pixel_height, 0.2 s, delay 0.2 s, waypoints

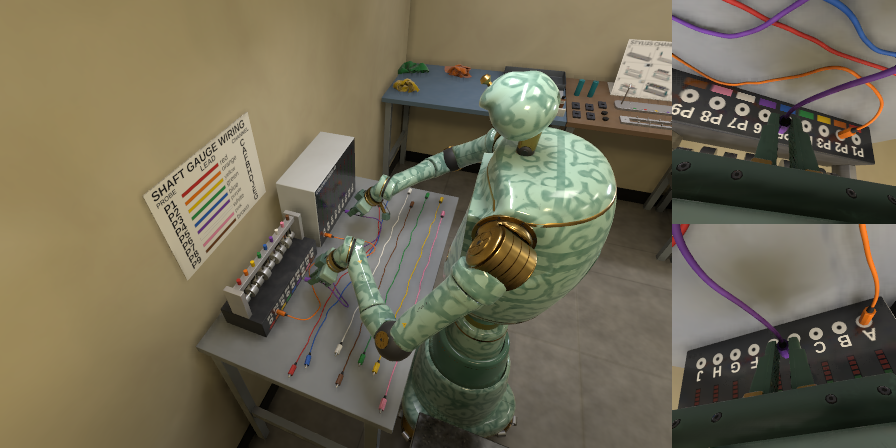R 14 938 1064, -57 76 30, -48 -1 -88, 13. L -123 941 746, -62 77 14, -23 -1 -97, 13. Base. Camera 1014, -3 68 73, 100 5 0

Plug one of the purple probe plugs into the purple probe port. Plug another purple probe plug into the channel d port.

R349212072499491500487 L311275067501517500487 B500500500
